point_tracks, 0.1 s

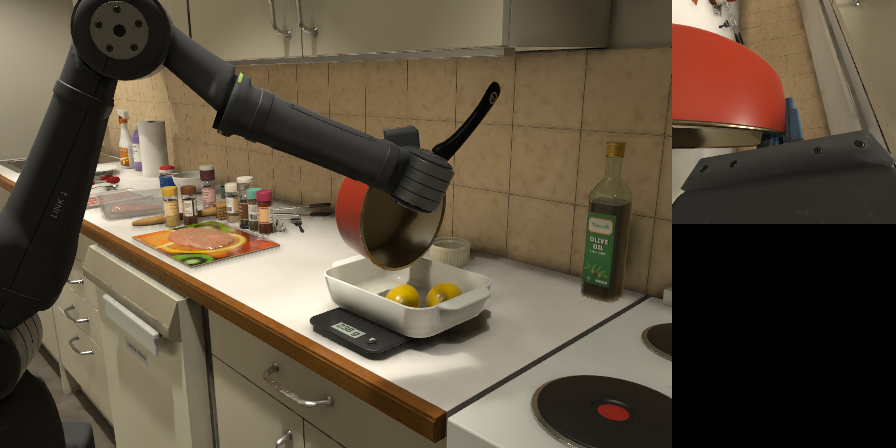R 97 -117 998, -7 -27 96, -13 -95 -27, 6. Camera 430, -2 -97 -26
0: (405.6, 166.2, 0.883)
1: (393.3, 161.4, 1.002)
2: (391.8, 146.2, 0.995)

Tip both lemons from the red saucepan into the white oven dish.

0: (403.6, 145.5, 0.872)
1: (395.0, 149.5, 0.992)
2: (392.5, 137.7, 0.989)
